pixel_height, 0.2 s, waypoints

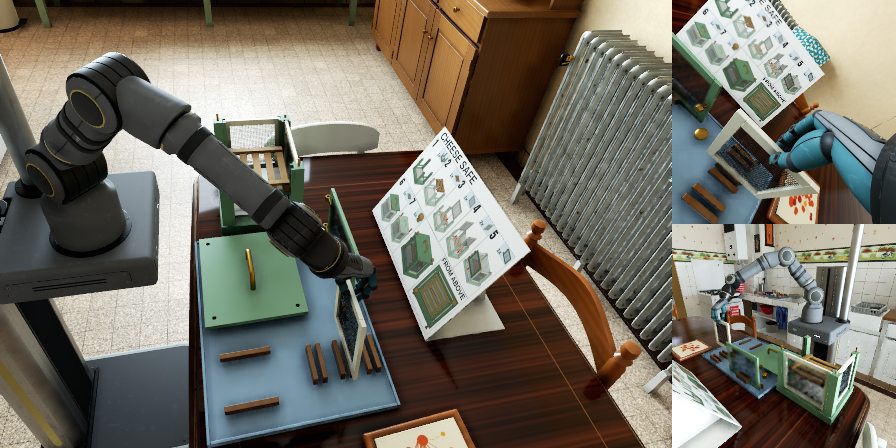R 82 666 529, 1 100 0, 96 -1 27, 4, tips 13 32 105, 17 49 106, 4 48 105. Base. Camera 889, 6 69 72, 100 -8 0

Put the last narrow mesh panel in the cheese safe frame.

R344257283500487500496t500510497i500495498m500496498
